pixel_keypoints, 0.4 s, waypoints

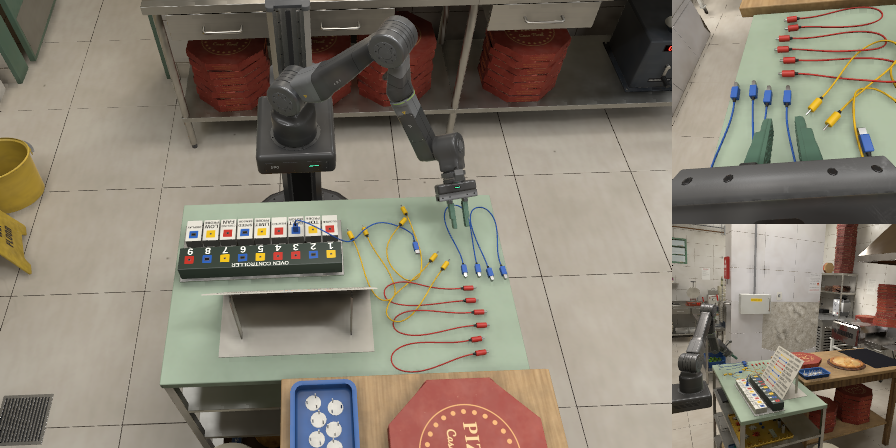R 361 -1 1761, 16 98 9, -98 16 -6, 25. Base. Camera 1536, -1 -58 -81

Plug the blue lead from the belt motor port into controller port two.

R617437500630496500615500500 B494406493
